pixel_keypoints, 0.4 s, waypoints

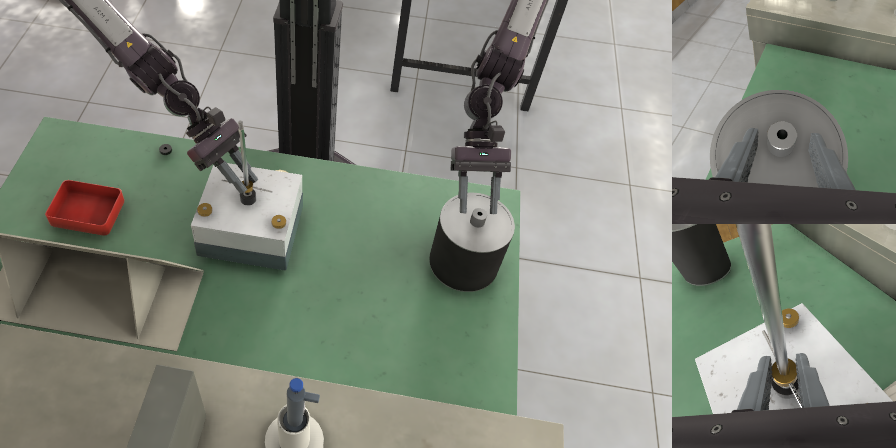R -184 -86 1418, 58 77 26, -61 62 -49, 23. L 286 -33 1392, -3 100 7, -100 -3 -3, 50. Base. Camera 2025, 4 -60 -80

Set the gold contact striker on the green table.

R368318449410388446404398453 L626361485608450497635452488 B500500500
